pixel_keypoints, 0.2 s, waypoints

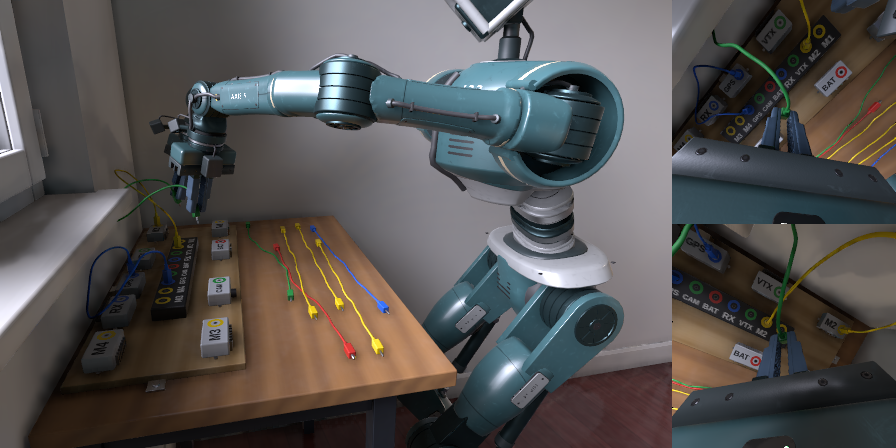R -354 -71 1007, -33 92 20, -78 -38 49, 11. L -273 -37 879, -26 88 39, 72 -10 69, 11. Base. Camera 1155, 0 -95 -30

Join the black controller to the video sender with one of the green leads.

R349385497332463488328458484 L363395520356473524347474532 B500500500
